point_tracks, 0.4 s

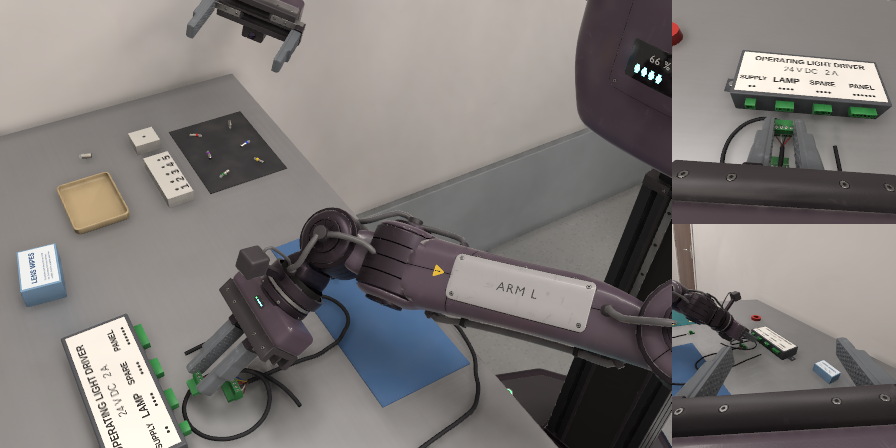R -132 -238 947, -27 70 -66, -93 -37 -1, 110. L -145 167 795, -71 70 10, -49 -60 63, 19. Camera 707, 2 -73 -68
0: (265.6, -1.6, 1.026)
1: (280.8, 61.8, 0.948)
2: (189.4, 24.8, 0.946)
10: (279.9, 299.3, 0.782)
11: (197.4, 360.5, 0.807)
12: (210.8, 386.6, 0.782)

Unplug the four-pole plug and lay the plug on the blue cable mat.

0: (264.3, -0.8, 1.026)
1: (279.3, 62.7, 0.948)
2: (188.0, 25.7, 0.946)
10: (289.5, 261.1, 0.751)
11: (206.9, 332.4, 0.770)
12: (214.1, 345.6, 0.757)
